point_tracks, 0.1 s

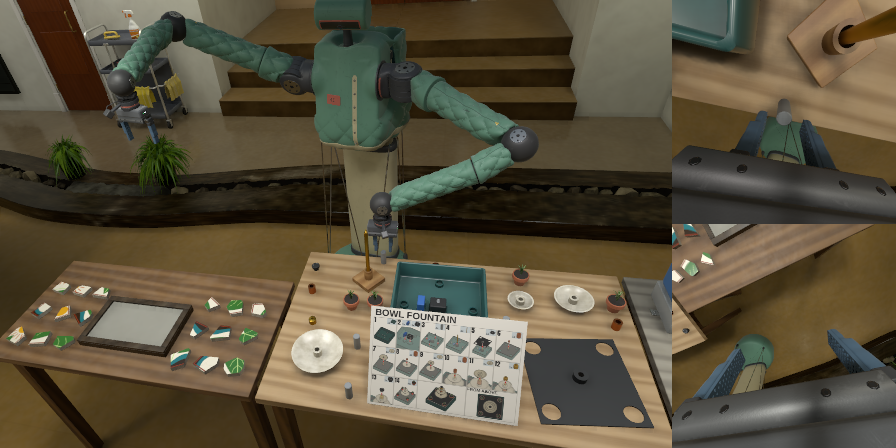R -706 -314 1675, 9 78 62, -92 -16 34, 110. L 184 92 1778, 9 79 61, -97 -6 22, 44. Base. Camera 1263, -9 -78 -62
0: (130.0, 106.5, 1.601)
1: (156.1, 139.1, 1.652)
2: (128.4, 135.6, 1.697)
10: (381.5, 222.3, 1.705)
11: (374.1, 246.1, 1.785)
12: (390.6, 247.3, 1.771)
base: (0.000, 0.000, 0.000)

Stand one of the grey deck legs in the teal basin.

0: (130.0, 106.6, 1.601)
1: (156.0, 139.2, 1.652)
2: (128.3, 135.7, 1.697)
10: (381.4, 226.8, 1.719)
11: (374.1, 250.1, 1.799)
12: (390.4, 251.4, 1.785)
